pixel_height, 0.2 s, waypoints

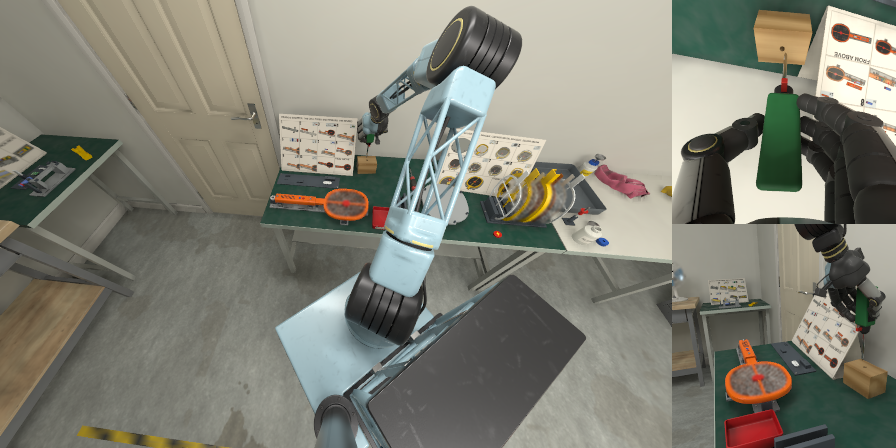R 169 665 1011, -3 82 58, -100 1 -6, 36, tips 0 -33 175, 30 24 178, 0 26 178, -30 22 178. Camera 913, 0 82 57, 100 0 0

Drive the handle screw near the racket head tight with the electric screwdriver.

R363134258496487499485t500531488i500482494m500482494r500485495
